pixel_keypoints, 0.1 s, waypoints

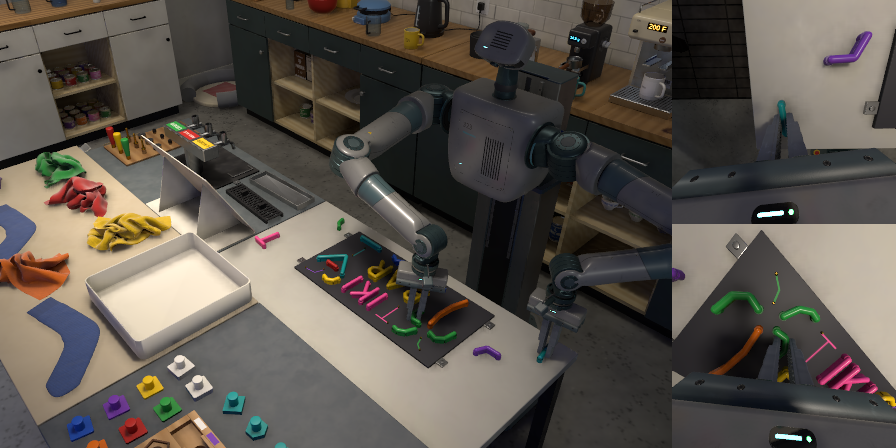R 215 253 1643, -7 81 58, -98 -18 13, 14. L 541 325 1539, 1 82 57, -76 -36 54, 10. Base. Camera 1171, -1 -82 -57

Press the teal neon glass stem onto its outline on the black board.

R583587499585638499568633500 L717632496704680495711685498 B500500500
